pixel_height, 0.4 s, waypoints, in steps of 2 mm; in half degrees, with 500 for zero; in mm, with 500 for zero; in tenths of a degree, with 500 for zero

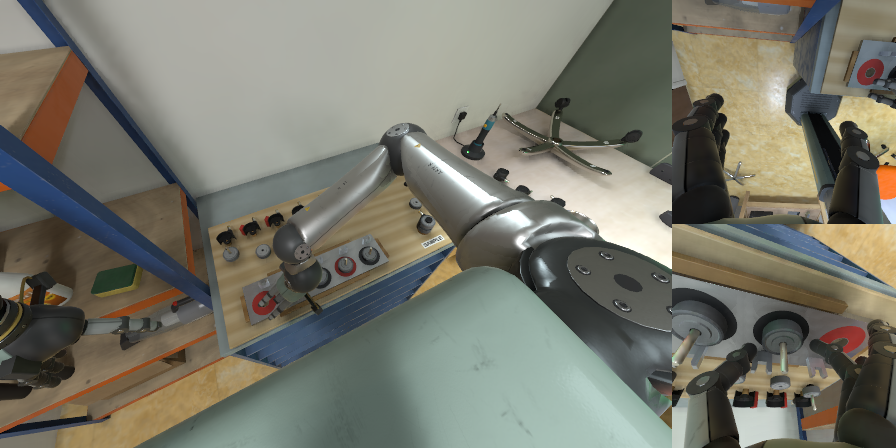R -129 647 234, -27 94 22, -68 -3 -73, 60, tips 0 -41 145, 23 92 137, 0 37 147, -23 91 139. L -408 446 56, 0 100 0, 90 0 43, 126, tips 0 76 145, 23 -74 147, 0 -74 147, -23 -74 147. Base. Camera 1551, 0 81 58, 100 0 0

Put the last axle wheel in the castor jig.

R270270475499488500507t500497500i500509492m500504500r500508494 L102345553500500500500 B500500500
